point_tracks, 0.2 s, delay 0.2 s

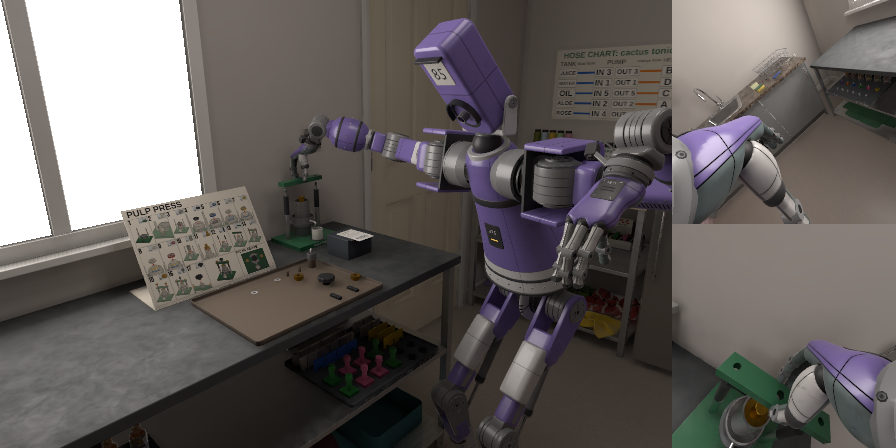R -135 -178 1845, 3 96 29, -69 -19 70, 30, tips 16 23 124, 24 68 126, 7 68 125, -10 43 56. L 379 65 738, 3 96 29, 84 -19 52, 96, tips 15 12 123, 21 -106 124, 4 -106 125, -13 -107 122. Base. Camera 611, -3 -96 -29
0: (297.9, 144.9, 1.811)
1: (303.8, 177.2, 1.828)
2: (295.5, 175.6, 1.863)
3: (0.016, 0.023, 0.124)
4: (0.024, 0.068, 0.126)
5: (0.007, 0.068, 0.125)
6: (-0.010, 0.043, 0.056)
10: (592.6, 188.8, 0.703)
11: (603.9, 257.1, 0.767)
12: (560.5, 274.7, 0.708)
13: (0.015, 0.012, 0.123)
14: (0.021, -0.106, 0.124)
15: (0.004, -0.106, 0.125)
16: (-0.013, -0.107, 0.122)
base: (0.000, 0.000, 0.000)

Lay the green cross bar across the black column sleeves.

0: (298.3, 147.6, 1.812)
1: (303.0, 179.6, 1.834)
2: (297.0, 178.5, 1.859)
3: (0.018, 0.050, 0.115)
4: (0.022, 0.053, 0.120)
5: (0.006, 0.054, 0.120)
10: (593.2, 189.0, 0.702)
11: (604.4, 257.3, 0.767)
12: (561.0, 275.0, 0.707)
